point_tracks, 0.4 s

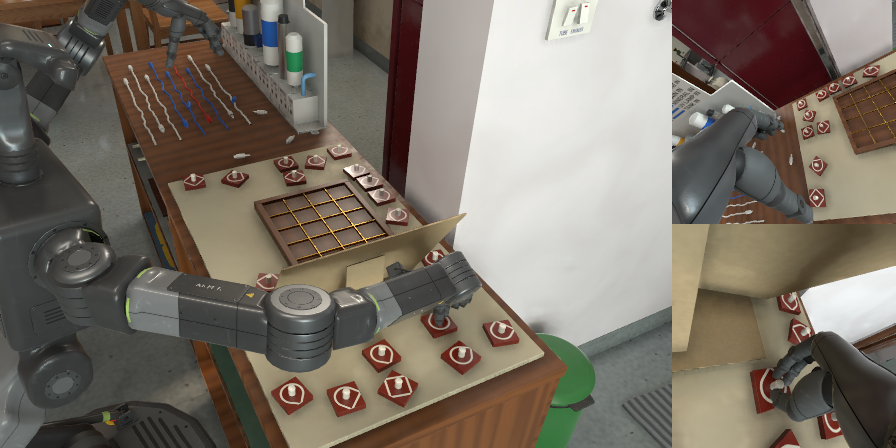R 208 181 1207, -1 79 61, 28 -58 76, 11, tips 15 34 124, 24 60 125, 6 60 125, -10 40 65, -21 39 59. L -302 -359 1296, -1 79 61, -77 38 -51, 96, tips 15 12 123, 21 -106 124, 4 -106 125, -13 -107 122, -28 -104 102. Base. Camera 926, 1 -79 -61
0: (446.8, 268.7, 1.134)
1: (438.2, 319.2, 1.196)
2: (440.4, 308.4, 1.219)
3: (0.015, 0.034, 0.124)
4: (0.024, 0.060, 0.125)
5: (0.006, 0.060, 0.125)
6: (-0.010, 0.040, 0.065)
7: (-0.021, 0.039, 0.059)
10: (185.9, -2.2, 1.223)
11: (168.9, 61.7, 1.266)
12: (217.4, 48.7, 1.325)
13: (0.015, 0.012, 0.123)
14: (0.021, -0.106, 0.124)
15: (0.004, -0.106, 0.125)
16: (-0.013, -0.107, 0.122)
17: (-0.028, -0.104, 0.102)
base: (0.000, 0.000, 0.000)

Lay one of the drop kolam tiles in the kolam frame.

0: (446.3, 269.9, 1.137)
1: (438.2, 318.3, 1.202)
2: (439.7, 311.3, 1.218)
3: (0.015, 0.036, 0.124)
4: (0.023, 0.056, 0.125)
5: (0.006, 0.054, 0.125)
6: (-0.010, 0.040, 0.066)
7: (-0.022, 0.039, 0.060)
10: (185.9, -2.3, 1.223)
11: (168.9, 61.6, 1.266)
12: (217.4, 48.6, 1.325)
